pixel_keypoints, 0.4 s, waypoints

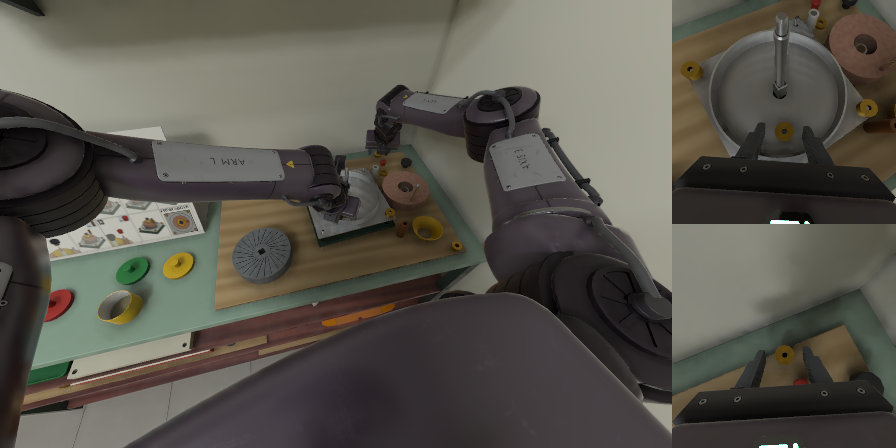R 162 -277 858, 4 10 99, 100 6 -5, 52. L 17 -38 634, 17 12 98, 94 27 -20, 53. Base. Head -25 54. Camera 1440, 0 -58 -82

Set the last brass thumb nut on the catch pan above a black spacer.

R546370505531392505550394505 L497468508517486506493475506 B500500500
